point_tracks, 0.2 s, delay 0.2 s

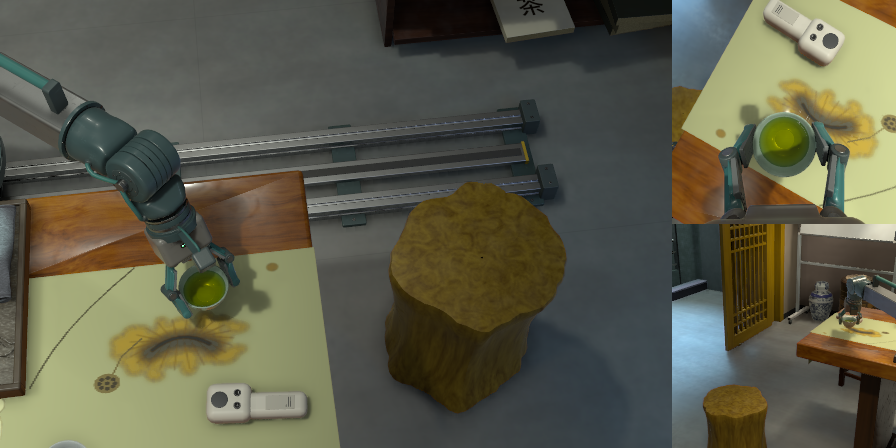R -181 97 1372, 28 75 60, -79 53 -30, 68. Base. Camera 2096, 0 -49 -87
0: (174.5, 228.3, 1.300)
1: (232.1, 274.8, 1.385)
2: (180.4, 309.4, 1.359)
base: (0.000, 0.000, 0.000)

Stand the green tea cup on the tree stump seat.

0: (169.7, 210.5, 1.258)
1: (226.2, 261.3, 1.343)
2: (178.6, 292.7, 1.319)
